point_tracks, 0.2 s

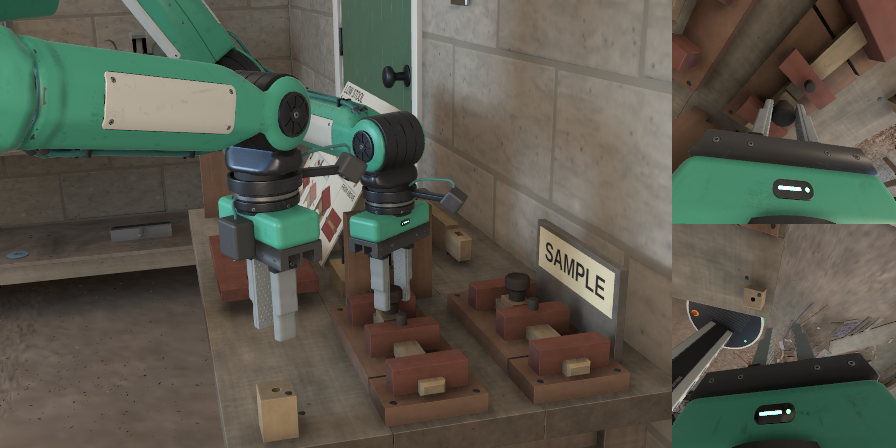R -61 96 797, 4 95 31, 60 22 -77, 28. L 75 95 1074, 5 95 30, -67 25 -70, 32. Base. Camera 495, -4 -95 -30
0: (265.5, 203.3, 0.760)
1: (261.0, 312.5, 0.815)
2: (286.9, 327.7, 0.779)
10: (389.0, 208.1, 1.038)
11: (378.9, 300.9, 1.055)
12: (403.3, 288.7, 1.092)
base: (0.000, 0.000, 0.000)

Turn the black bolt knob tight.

0: (265.3, 203.2, 0.760)
1: (260.7, 312.4, 0.815)
2: (286.6, 327.6, 0.779)
10: (389.1, 207.9, 1.039)
11: (383.4, 295.7, 1.071)
12: (397.5, 293.6, 1.077)
